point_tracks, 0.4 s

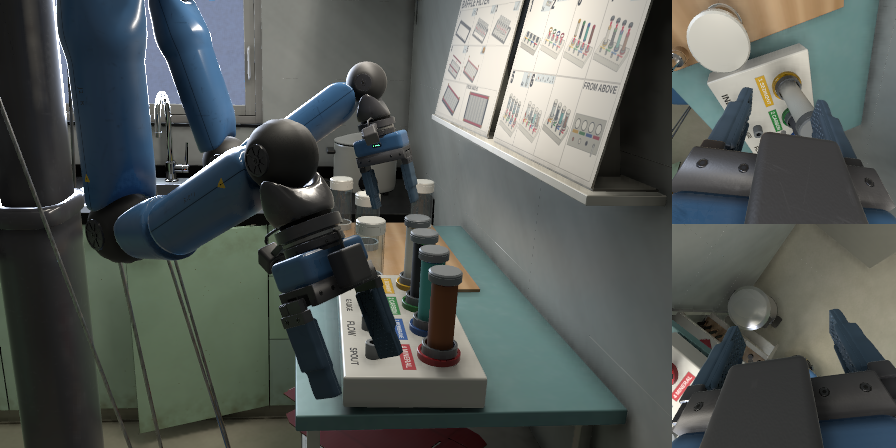R 22 140 611, 35 94 -3, -63 21 -75, 94. L 111 -48 1162, 24 96 17, 89 -15 -43, 66. Base. Camera 486, 2 -96 -28
0: (316.0, 250.6, 0.615)
1: (389.1, 342.9, 0.654)
2: (320.5, 386.0, 0.568)
10: (378.6, 136.2, 1.142)
11: (414.5, 193.9, 1.143)
12: (372.6, 201.6, 1.181)
base: (0.000, 0.000, 0.000)

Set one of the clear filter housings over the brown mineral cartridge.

0: (315.8, 250.6, 0.615)
1: (388.9, 342.8, 0.654)
2: (320.3, 386.0, 0.569)
10: (366.2, 136.0, 1.156)
11: (401.1, 193.4, 1.160)
12: (365.5, 196.4, 1.217)
